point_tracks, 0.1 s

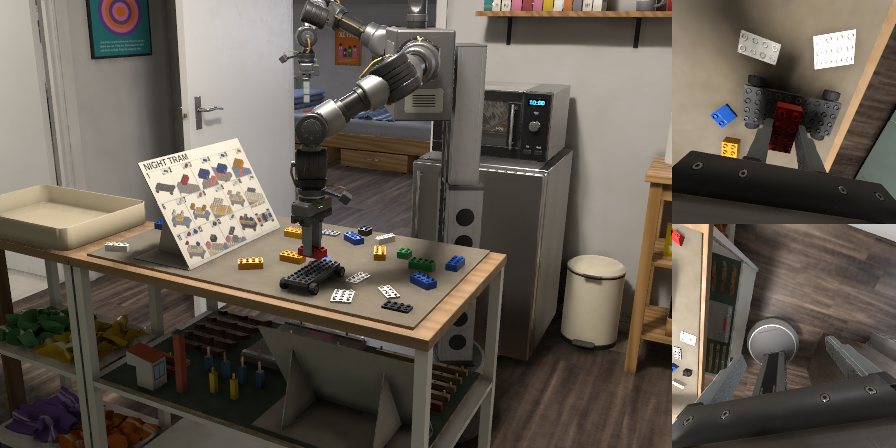R -104 -452 2450, 0 96 29, -2 -29 96, 110. L -57 58 1664, 0 95 30, -51 26 -82, 31. Base. Camera 637, 0 -96 -29
0: (305.6, 61.8, 2.415)
1: (305.6, 98.5, 2.388)
2: (306.2, 94.2, 2.512)
10: (310.8, 199.1, 1.628)
11: (305.6, 249.9, 1.643)
12: (316.8, 244.0, 1.684)
base: (0.000, 0.000, 0.000)

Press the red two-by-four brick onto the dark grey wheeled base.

0: (305.5, 61.8, 2.416)
1: (305.5, 98.5, 2.389)
2: (306.1, 94.3, 2.513)
10: (311.6, 207.5, 1.625)
11: (307.7, 257.9, 1.642)
12: (316.1, 253.0, 1.676)
